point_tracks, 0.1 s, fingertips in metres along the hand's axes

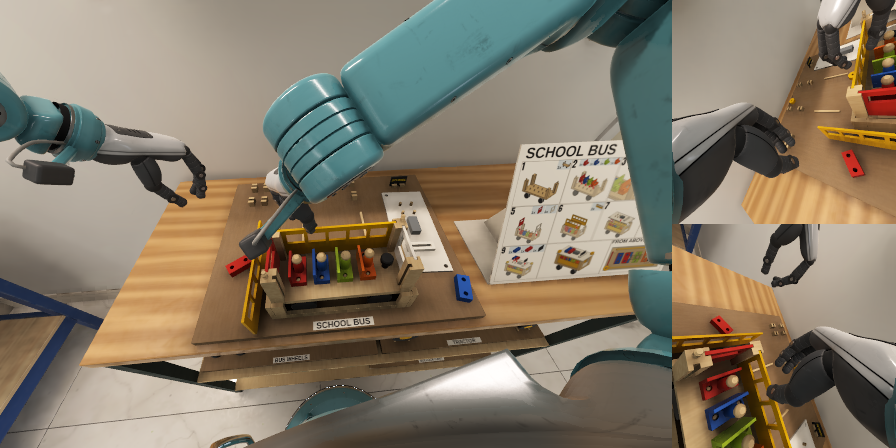R -57 -8 377, 14 55 83, -60 -62 51, 29, tips 15 25 124, 24 69 126, 6 69 125. L -261 -52 396, 0 64 77, -55 64 -53, 14, tips 15 -32 125, 24 -62 126, 6 -61 125. Base. Head -16 50. Camera 484, 0 -64 -77
0: (275.7, 163.4, 0.278)
1: (308.9, 227.1, 0.365)
2: (293.6, 209.5, 0.390)
3 thumb: (0.015, 0.025, 0.124)
4 index: (0.024, 0.069, 0.126)
5 middle: (0.006, 0.069, 0.125)
10: (142.0, 128.5, 0.303)
11: (178.2, 199.5, 0.387)
12: (195.8, 188.3, 0.405)
13 thumb: (0.015, -0.032, 0.125)
14 index: (0.024, -0.062, 0.126)
15 middle: (0.006, -0.061, 0.125)
base: (0.000, 0.000, 0.000)
head: (-0.286, 0.873)

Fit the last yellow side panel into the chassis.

0: (256.9, 164.9, 0.275)
1: (294.4, 227.7, 0.363)
2: (273.8, 214.2, 0.383)
10: (141.9, 128.5, 0.303)
11: (178.0, 199.6, 0.386)
12: (195.7, 188.4, 0.405)
head: (-0.283, 0.872)
